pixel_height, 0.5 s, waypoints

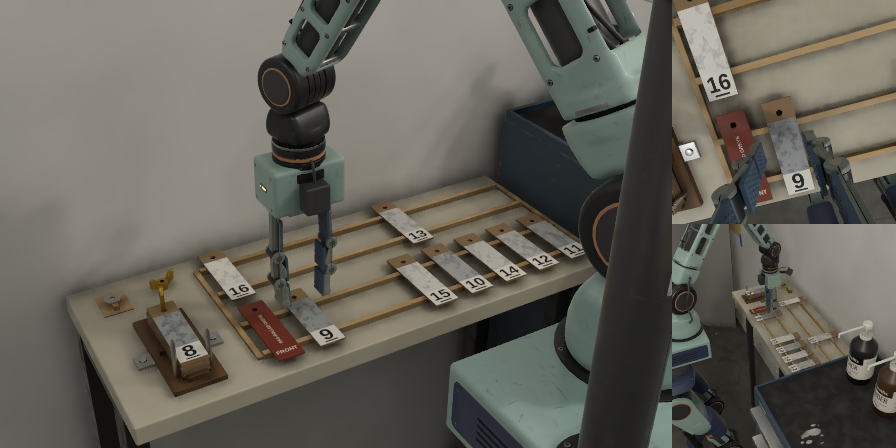R -49 682 988, 0 100 0, 88 0 48, 44. Base. Camera 738, 0 51 86, 100 1 0

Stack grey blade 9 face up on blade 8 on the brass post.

R305298030500500499500 B500500500
